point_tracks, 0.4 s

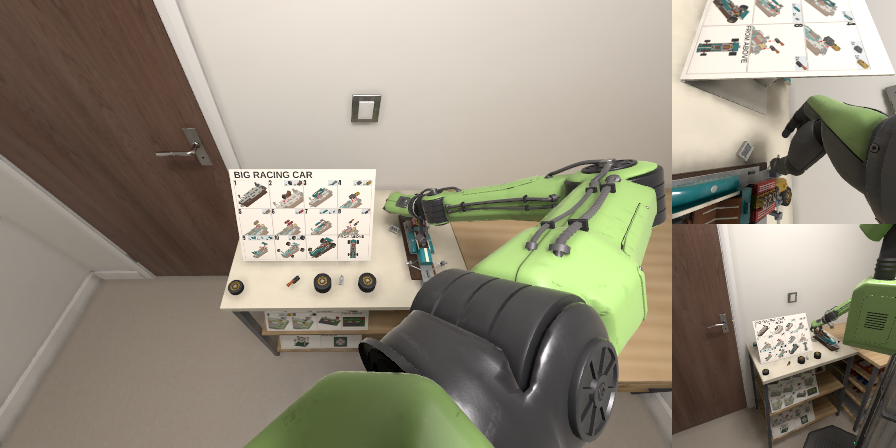R 203 -32 816, 27 20 94, -84 -43 33, 24, tips 15 20 124, 15 73 125, 6 43 74, -10 40 66. Base. Head -38 52. Camera 728, 0 -61 -79
0: (395.5, 203.3, 0.703)
1: (403.1, 216.1, 0.809)
2: (390.8, 210.5, 0.823)
3: (0.015, 0.020, 0.124)
4: (0.015, 0.073, 0.125)
5: (0.006, 0.043, 0.074)
6: (-0.010, 0.040, 0.066)
base: (0.000, 0.000, 0.000)
head: (-0.662, 0.909)

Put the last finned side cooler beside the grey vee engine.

0: (392.8, 210.8, 0.730)
1: (400.6, 222.3, 0.836)
2: (388.8, 216.9, 0.851)
